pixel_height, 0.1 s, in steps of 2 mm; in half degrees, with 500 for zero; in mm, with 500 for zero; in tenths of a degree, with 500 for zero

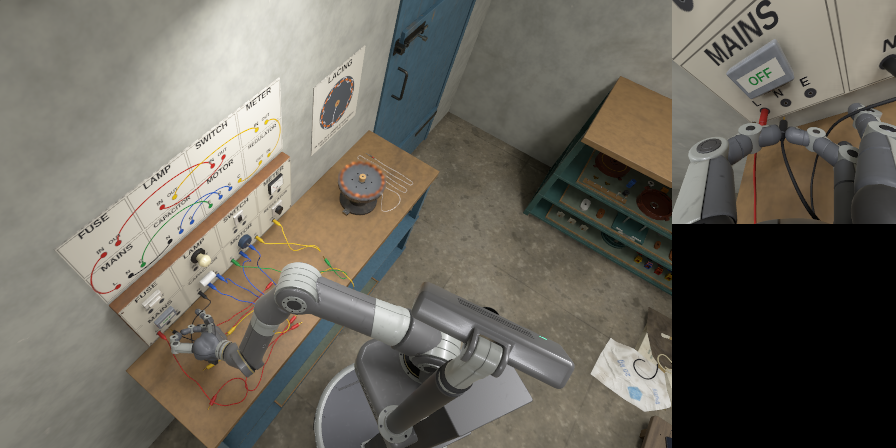R -402 1442 460, -86 35 37, 51 53 68, 4, tips 0 -16 160, 30 93 177, 0 12 161, -30 92 177. Base. Camera 2381, 6 85 53, 100 -7 0

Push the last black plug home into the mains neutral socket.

R179333469500500501496t500510494i500501500m500486492r500500501 B500500500
